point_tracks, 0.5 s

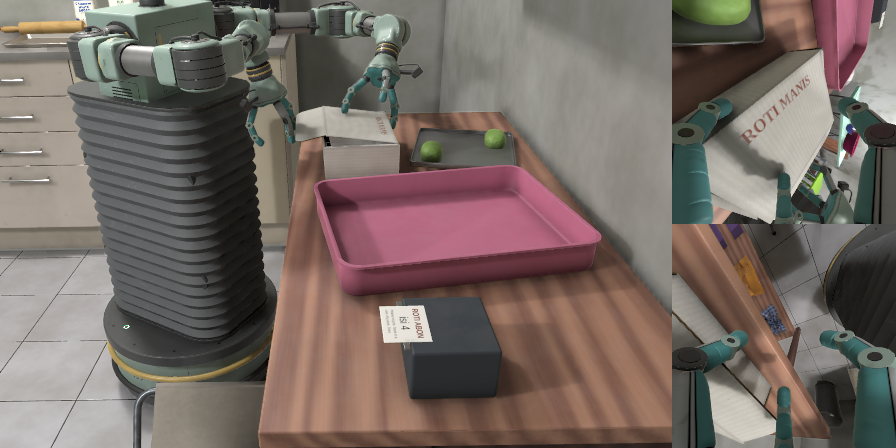R -138 -223 1484, 27 85 46, -53 -27 80, 91, tips 0 -53 147, 46 26 146, -46 26 147. L 93 -282 1474, -23 93 -30, 24 -24 -94, 130, tips 0 74 147, 62 -36 147, -64 -37 147. Base. Camera 1347, -2 -89 -46
0: (264.4, 88.1, 1.429)
1: (290.4, 137.0, 1.439)
2: (270.2, 130.6, 1.528)
3: (0.000, -0.053, 0.147)
4: (0.046, 0.026, 0.146)
5: (-0.046, 0.026, 0.147)
10: (382.3, 68.4, 1.510)
11: (382.2, 96.0, 1.403)
12: (363.8, 121.6, 1.544)
13: (0.000, 0.074, 0.147)
14: (0.062, -0.036, 0.147)
15: (-0.064, -0.037, 0.147)
base: (0.000, 0.000, 0.000)

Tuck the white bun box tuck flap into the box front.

0: (276.7, 77.8, 1.418)
1: (302.9, 127.2, 1.429)
2: (281.5, 121.4, 1.518)
3: (0.000, -0.054, 0.147)
4: (0.046, 0.027, 0.146)
10: (393.8, 68.3, 1.513)
11: (392.7, 93.8, 1.404)
12: (365.1, 116.9, 1.539)
14: (0.063, -0.037, 0.147)
15: (-0.063, -0.037, 0.147)
